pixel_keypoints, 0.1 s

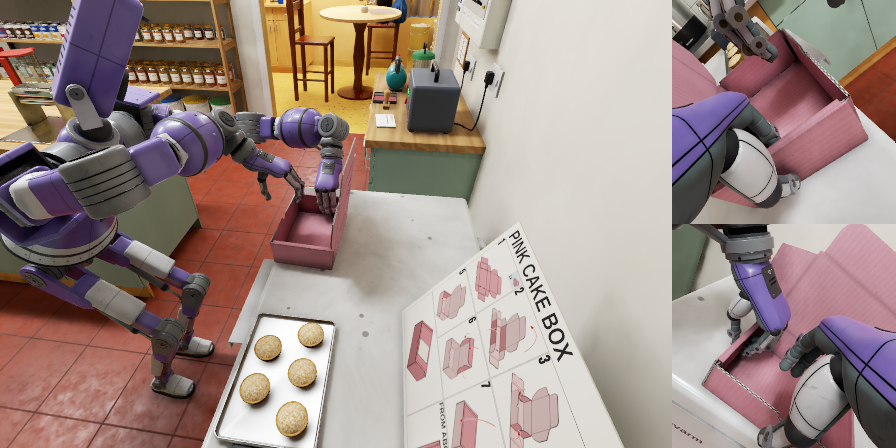R -138 -75 865, 11 78 62, 99 -4 -13, 65, tips 15 7 124, 21 86 126, 4 88 127, -12 87 122. L -29 -48 956, 6 80 60, 18 -60 78, 6, tips 16 -35 123, 21 -56 126, 4 -56 126, -13 -58 121. Base. Camera 593, 0 -78 -63

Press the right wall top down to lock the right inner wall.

R436412429429477435459476439t500500500i500500500m500499499r500500500 L486419502490472499489478506t501495499i500504499m499504498r500500500 B500500500
